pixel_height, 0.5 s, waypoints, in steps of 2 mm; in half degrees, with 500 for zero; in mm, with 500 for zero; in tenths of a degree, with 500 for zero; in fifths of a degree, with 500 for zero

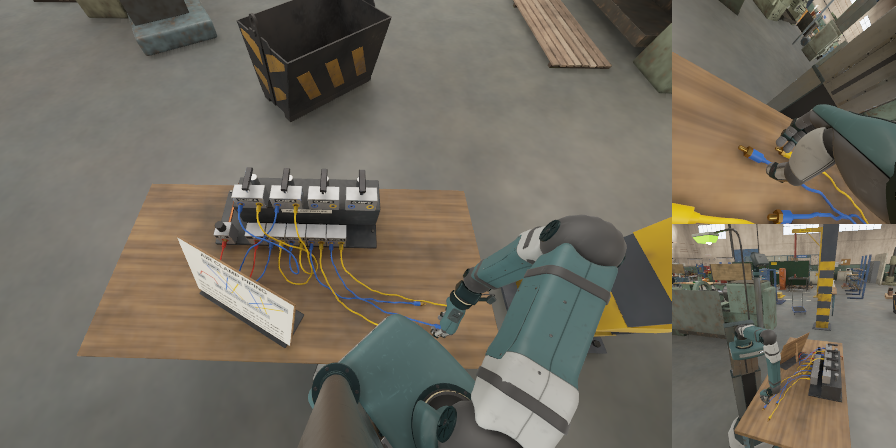R 358 935 87, -9 100 3, -46 -1 -89, 28, tips 15 25 124, 21 68 125, 4 68 125. Base. Head 51 63. Camera 1811, 0 89 45, 100 0 0

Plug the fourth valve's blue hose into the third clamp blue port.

R436324416500503500499t500501500i499499500m500500500 B500500500
